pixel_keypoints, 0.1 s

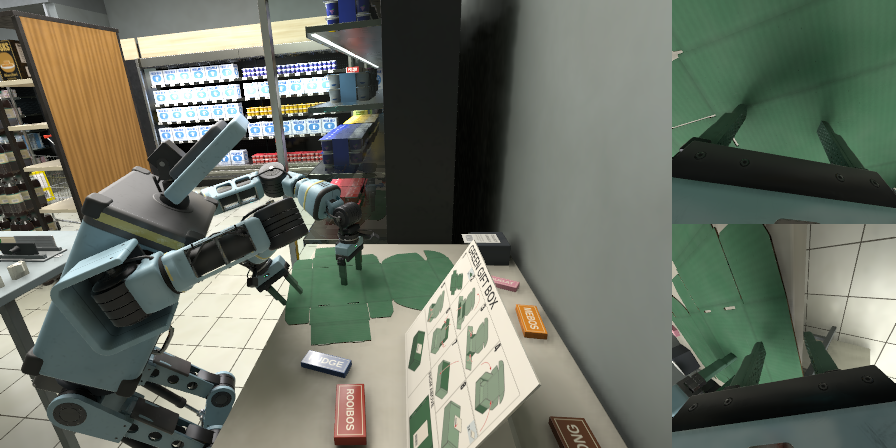R -138 220 1129, 61 73 29, -79 58 19, 55. L 52 166 1222, 8 93 35, -48 35 -81, 99. Base. Camera 604, -7 -93 -35

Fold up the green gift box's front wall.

R433563499468594499449614499 L512533503506596504523568508 B500500500
